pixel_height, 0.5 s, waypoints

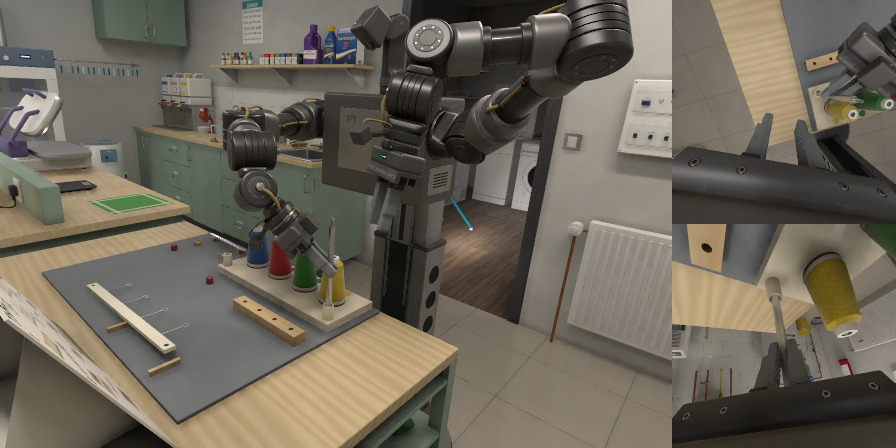R 2 338 775, 70 71 -4, 5 0 100, 11. L 84 211 696, -20 98 -7, -31 0 95, 30. Base. Camera 476, 1 30 95, 100 -4 0

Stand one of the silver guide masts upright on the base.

R328277118500500500489 L379219266500500500500 B500500500
